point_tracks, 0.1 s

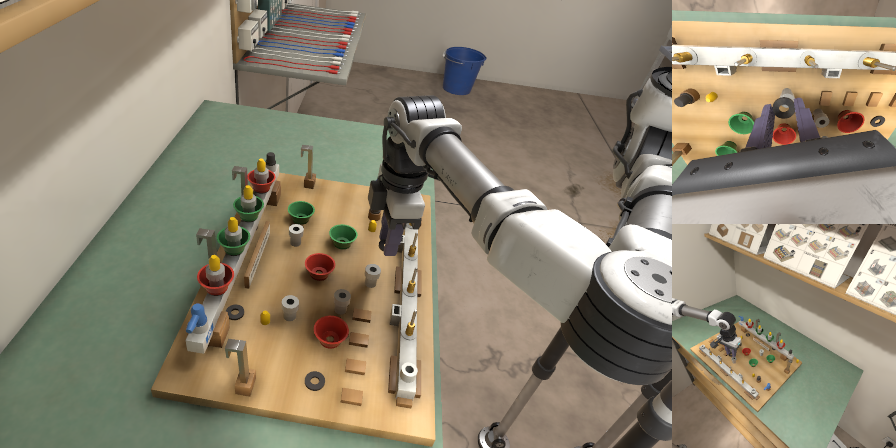R 88 28 806, -10 76 64, 12 65 -75, 28. Base. Camera 652, 9 -76 -64
0: (401.0, 181.3, 0.729)
1: (384.8, 230.6, 0.824)
2: (390.5, 249.9, 0.788)
base: (0.000, 0.000, 0.000)

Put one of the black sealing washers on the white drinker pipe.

0: (414.4, 199.1, 0.684)
1: (396.5, 251.4, 0.775)
2: (401.7, 268.4, 0.746)
